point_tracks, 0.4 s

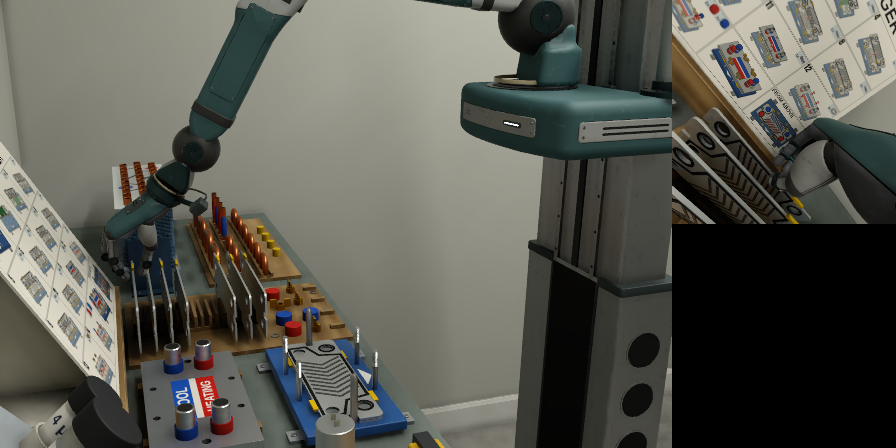R -339 78 1233, -6 88 47, -96 9 -28, 10, tips 15 34 125, 21 60 126, 4 59 125. Base. Camera 526, 0 -96 -28
0: (126.7, 205.5, 1.176)
1: (141.6, 268.6, 1.237)
2: (122.8, 270.4, 1.228)
3: (0.015, 0.034, 0.125)
4: (0.021, 0.060, 0.126)
5: (0.004, 0.059, 0.125)
base: (0.000, 0.000, 0.000)

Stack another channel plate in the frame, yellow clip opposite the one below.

0: (126.8, 208.0, 1.177)
1: (141.5, 270.7, 1.238)
2: (122.6, 272.6, 1.229)
3: (0.015, 0.035, 0.125)
5: (0.004, 0.060, 0.125)
